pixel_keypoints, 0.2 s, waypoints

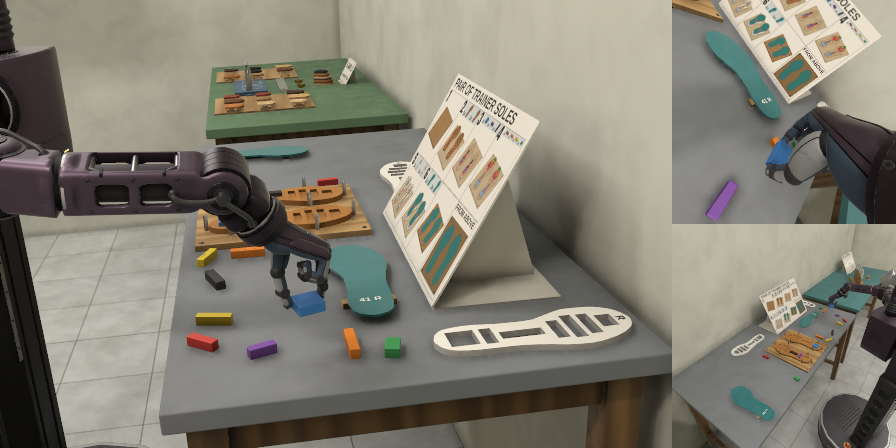R -41 93 991, 5 94 35, 89 -20 41, 19, tips 13 17 105, 12 61 105, 6 37 54, -8 34 48, -18 34 43. Base. Camera 502, -5 -94 -34

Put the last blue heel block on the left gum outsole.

R449447552447575553462568549t501514498i502486497m500501499r500500500l500501500 B500500500
